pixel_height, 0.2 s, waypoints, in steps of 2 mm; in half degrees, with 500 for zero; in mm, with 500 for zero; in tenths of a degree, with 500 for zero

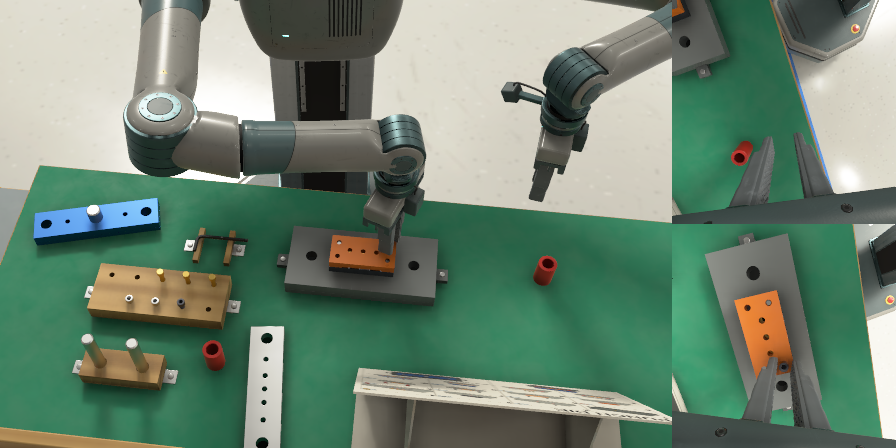R 92 1184 765, 0 100 1, 47 -1 88, 19. L 346 1129 841, 0 100 0, 28 0 96, 28. Base. Camera 2117, 0 83 56, 100 0 0

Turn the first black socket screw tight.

R389240466499478500481 L538185494500500500500 B500500500
